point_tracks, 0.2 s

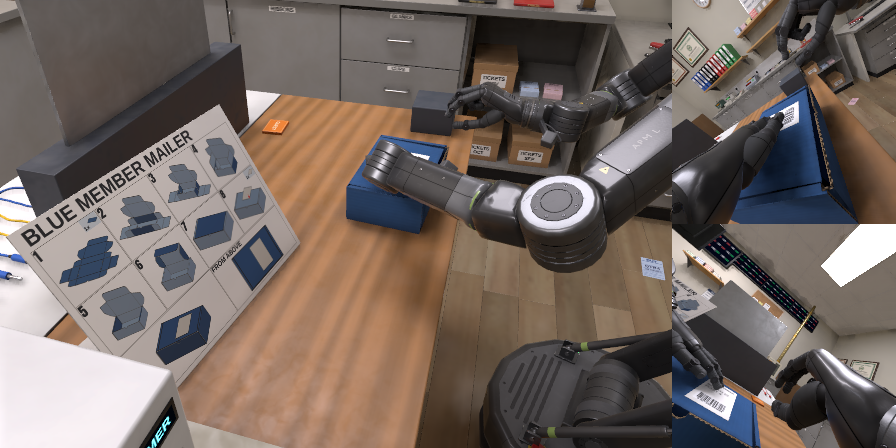R 256 -228 1116, -79 28 55, -52 -78 -35, 16, tips 15 31 124, 24 62 125, 7 62 125, -10 40 66, -21 40 59. L 120 -59 1076, 6 61 79, -6 80 -60, 25, tips 55 -104 74, 26 -140 101, 3 -149 105, -18 -145 96, -39 -121 87. Base. Camera 637, 0 -81 -59
0: (508.6, 93.7, 1.050)
1: (457.8, 123.8, 1.122)
2: (450.5, 109.7, 1.110)
3: (0.015, 0.031, 0.124)
4: (0.024, 0.062, 0.125)
5: (0.007, 0.062, 0.125)
6: (-0.010, 0.040, 0.066)
7: (-0.021, 0.040, 0.059)
10: (394.8, 152.9, 0.981)
11: (393.3, 202.7, 1.062)
12: (393.1, 186.0, 1.090)
13: (0.055, -0.104, 0.074)
14: (0.026, -0.140, 0.101)
15: (0.003, -0.149, 0.105)
16: (-0.018, -0.145, 0.096)
17: (-0.039, -0.121, 0.087)
base: (0.000, 0.000, 0.000)

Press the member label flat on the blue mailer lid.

0: (508.4, 75.5, 1.073)
1: (458.5, 106.0, 1.145)
2: (451.5, 92.0, 1.132)
4: (0.024, 0.061, 0.125)
10: (403.1, 150.0, 0.982)
11: (398.6, 200.7, 1.062)
12: (398.8, 183.3, 1.091)
14: (0.027, -0.143, 0.098)
15: (0.004, -0.151, 0.103)
16: (-0.017, -0.143, 0.098)
17: (-0.040, -0.122, 0.086)
